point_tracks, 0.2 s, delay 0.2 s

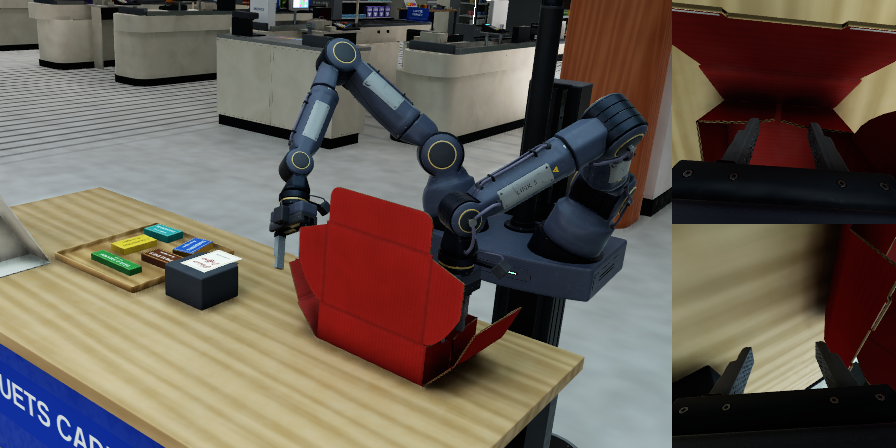R -98 79 1624, -3 94 -34, 68 -23 -69, 70. L 209 194 1372, -5 95 32, -66 21 -72, 55. Base. Camera 702, 5 -94 -32
0: (292.8, 207.7, 1.665)
1: (277.0, 263.1, 1.655)
2: (303.5, 254.9, 1.592)
10: (454.9, 268.0, 1.334)
11: (437.0, 335.0, 1.345)
12: (459.5, 322.3, 1.399)
base: (0.000, 0.000, 0.000)

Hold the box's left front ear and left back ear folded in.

0: (297.3, 217.3, 1.663)
1: (281.3, 272.7, 1.653)
2: (308.2, 265.2, 1.591)
10: (455.5, 270.1, 1.336)
11: (437.6, 336.9, 1.347)
12: (460.0, 324.0, 1.401)
